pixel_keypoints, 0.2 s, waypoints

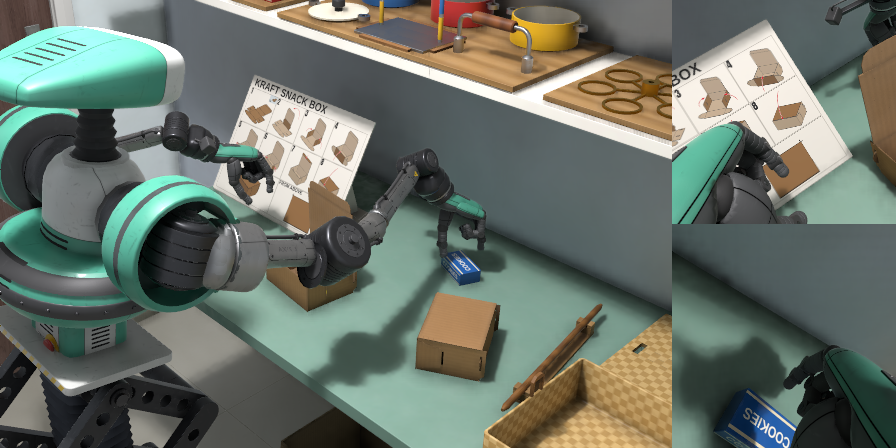R 260 48 1807, 5 94 34, 93 -16 31, 47, tips 15 4 125, 15 89 126, 6 44 74, -10 40 66, -21 39 60. L -164 -66 1865, 33 85 40, -81 48 -35, 22, tips 15 -21 124, 15 -73 126, 6 -43 74, -10 -40 66, -21 -39 59. Base. Camera 984, 0 -87 -49

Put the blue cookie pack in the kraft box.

R624450500611538501638530499t500500500i500500500m500500500r500500500l500500500 L401377500415458500429446499t500500500i500501500m499499500r500499500l500500500 B500500500
